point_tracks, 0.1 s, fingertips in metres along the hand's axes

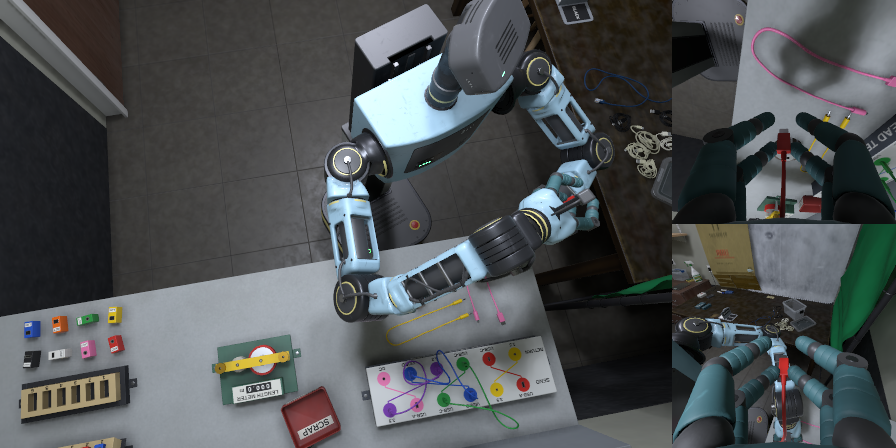R 405 -42 683, 78 -33 52, 50 84 -21, 23, tips 19 -20 131, 19 20 131, -19 11 131, -19 -12 131. L 370 98 1112, -23 36 90, 50 84 -21, 21, tips 19 20 131, 19 -17 131, -19 -13 130, -19 13 130. Base. Camera 1209, 0 -25 -97
0: (536.5, 221.6, 0.620)
1: (565.4, 187.8, 0.688)
2: (581.4, 209.0, 0.679)
3 thumb: (0.019, -0.020, 0.131)
4 index: (0.019, 0.020, 0.131)
5 middle: (-0.019, 0.011, 0.131)
6 ring: (-0.019, -0.012, 0.131)
10: (494.2, 244.9, 1.004)
11: (473.0, 264.9, 1.108)
12: (464.6, 252.2, 1.116)
13 thumb: (0.019, 0.020, 0.131)
14 index: (0.019, -0.017, 0.131)
15 middle: (-0.019, -0.013, 0.130)
16 ring: (-0.019, 0.013, 0.130)
base: (0.000, 0.000, 0.000)

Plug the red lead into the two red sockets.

0: (536.6, 221.5, 0.620)
1: (565.4, 187.7, 0.688)
2: (581.4, 209.0, 0.679)
5 middle: (-0.019, -0.004, 0.124)
6 ring: (-0.019, 0.004, 0.124)
10: (494.2, 244.9, 1.004)
11: (473.3, 265.3, 1.107)
12: (464.4, 251.8, 1.117)
14 index: (0.019, -0.020, 0.132)
15 middle: (-0.019, 0.004, 0.123)
16 ring: (-0.019, -0.004, 0.123)
